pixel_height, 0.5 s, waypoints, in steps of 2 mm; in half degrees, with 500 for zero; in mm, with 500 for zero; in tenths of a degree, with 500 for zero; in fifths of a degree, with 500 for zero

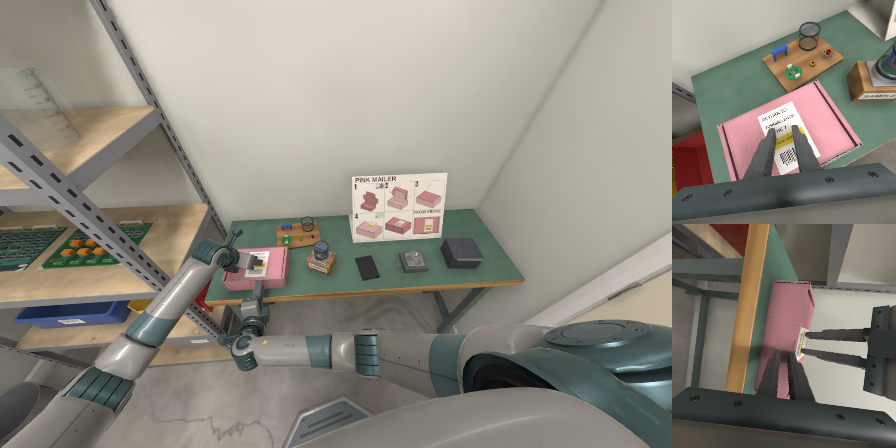R -279 756 406, -18 34 92, -6 -94 34, 14. L -312 727 495, 12 86 50, 97 1 -25, 30. Base. Head -18 46. Camera 1635, 0 72 69, 100 0 0

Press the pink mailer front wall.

R259285439500500500501 L252270452498500500499 B500500500
